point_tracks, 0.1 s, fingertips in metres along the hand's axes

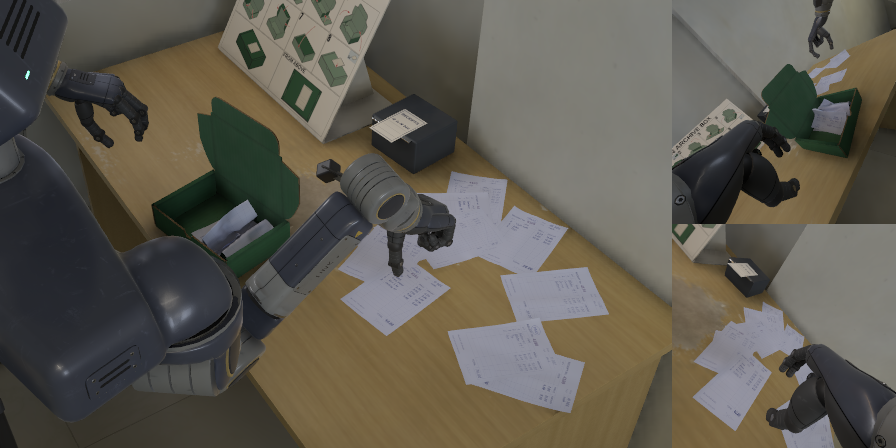R 113 44 1336, 2 75 67, 63 -52 57, 56, tips 15 11 125, 23 82 126, 6 82 125, -10 40 66, -21 39 60. L -363 -150 1546, 31 70 64, -95 26 18, 40, tips 15 -19 124, 24 -74 126, 6 -74 125, -10 -40 66, -21 -39 60. Base. Camera 1060, 0 -74 -67
0: (414.8, 190.5, 1.256)
1: (396.4, 267.3, 1.315)
2: (426.6, 239.4, 1.358)
3 thumb: (0.015, 0.011, 0.125)
4 index: (0.023, 0.082, 0.126)
5 middle: (0.006, 0.082, 0.125)
6 ring: (-0.010, 0.040, 0.066)
7 little: (-0.021, 0.039, 0.060)
10: (87.9, 78.4, 1.468)
11: (106.0, 139.7, 1.551)
12: (138.1, 130.1, 1.540)
13 thumb: (0.015, -0.019, 0.124)
14 index: (0.024, -0.074, 0.126)
15 middle: (0.006, -0.074, 0.125)
16 ring: (-0.010, -0.040, 0.066)
17 little: (-0.021, -0.039, 0.060)
base: (0.000, 0.000, 0.000)

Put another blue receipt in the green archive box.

0: (453.4, 202.0, 1.252)
1: (428.4, 275.5, 1.315)
2: (467.1, 253.4, 1.348)
3 thumb: (0.015, 0.012, 0.125)
7 little: (-0.021, 0.039, 0.059)
10: (88.0, 78.4, 1.468)
11: (106.0, 139.8, 1.551)
12: (138.3, 130.1, 1.540)
14 index: (0.024, -0.075, 0.126)
15 middle: (0.006, -0.074, 0.126)
16 ring: (-0.010, -0.041, 0.065)
